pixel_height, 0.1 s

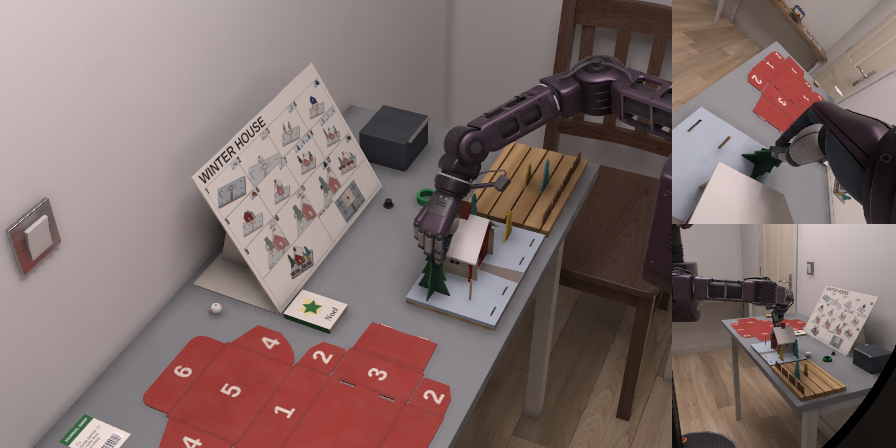R 127 1142 1303, -4 100 -4, -56 -5 -83, 0, tips 13 32 105, 14 46 106, 5 37 59, -8 35 52, -17 34 47. Base. Camera 1242, -3 63 78, 100 5 0

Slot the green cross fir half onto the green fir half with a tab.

R439256100t500496500i500503500m500500500r500500500l500500500
